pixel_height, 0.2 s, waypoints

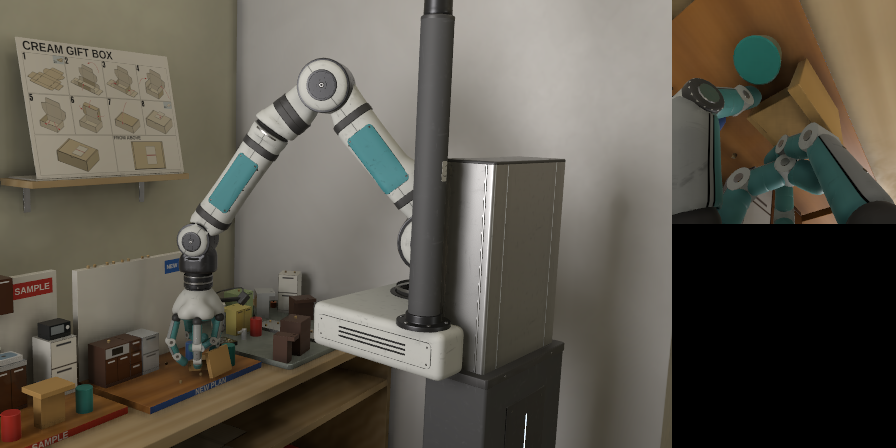R -274 489 1410, 1 100 0, -47 1 -88, 56, tips 0 -47 147, -14 4 121, 18 25 147, -18 25 147, 20 7 92. Base. Camera 534, 0 14 99, 100 -3 0

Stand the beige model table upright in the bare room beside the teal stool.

R197358040500500500499t500500500i498501497m500500500r500500500l500500501 B500500500
